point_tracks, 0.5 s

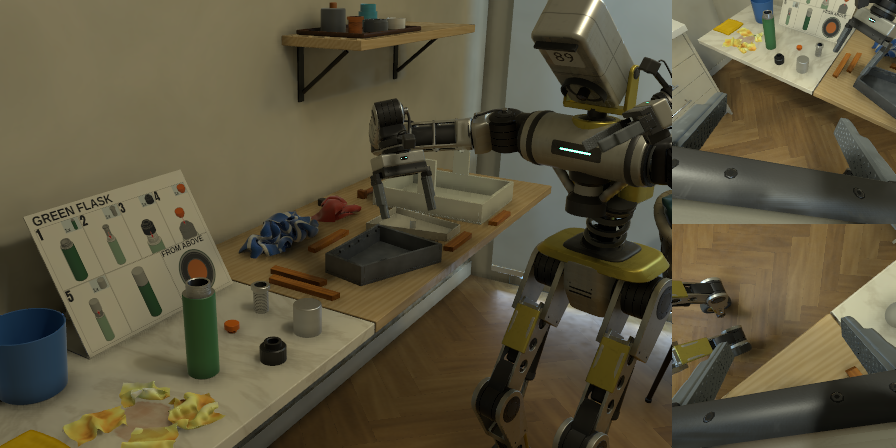R 155 -32 1517, 21 98 -4, -87 16 -47, 110. L 468 -143 1266, -87 47 16, 12 -12 99, 110. Base. Camera 1491, 0 -94 -34
0: (395.7, 153.4, 1.521)
1: (431.7, 203.3, 1.547)
2: (382.0, 212.7, 1.486)
10: (660.1, 110.2, 1.247)
11: (588.3, 142.9, 1.330)
12: (606.1, 143.3, 1.202)
base: (0.000, 0.000, 0.000)

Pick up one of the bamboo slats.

0: (395.6, 153.4, 1.521)
1: (431.7, 203.4, 1.547)
2: (382.0, 212.8, 1.486)
10: (660.0, 110.2, 1.247)
11: (588.2, 143.0, 1.330)
12: (605.9, 143.4, 1.202)
base: (0.145, 0.000, 0.000)
